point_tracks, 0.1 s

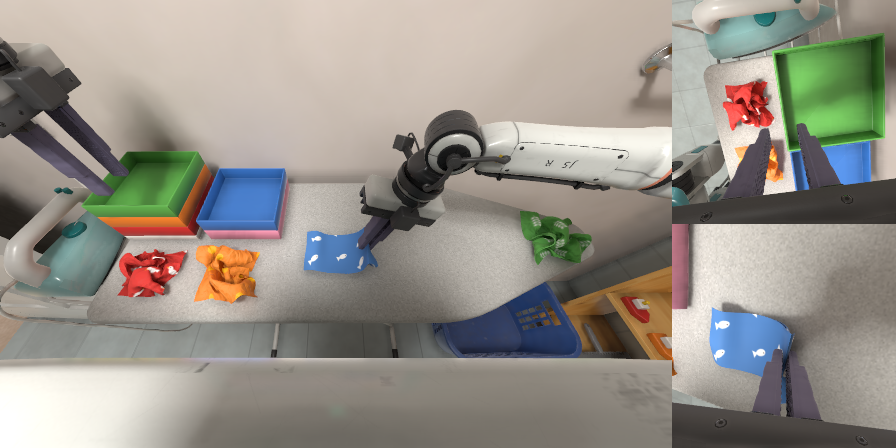R 65 40 481, -30 54 78, 95 17 25, 6. L -379 -76 374, 0 58 82, 0 -82 58, 35. Base. Head 0 55. Camera 1343, 0 -57 -82
0: (393.9, 208.5, 0.388)
1: (359.8, 240.8, 0.478)
2: (371.0, 242.6, 0.485)
10: (27.3, 105.0, 0.276)
11: (117.0, 166.4, 0.390)
12: (97.7, 189.4, 0.358)
base: (0.000, 0.000, 0.000)
head: (0.001, 0.959)

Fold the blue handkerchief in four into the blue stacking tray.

0: (402.5, 212.5, 0.397)
1: (367.8, 243.5, 0.488)
2: (378.7, 245.2, 0.494)
10: (27.4, 105.0, 0.276)
11: (117.0, 166.4, 0.389)
12: (97.7, 189.4, 0.358)
head: (-0.001, 0.958)
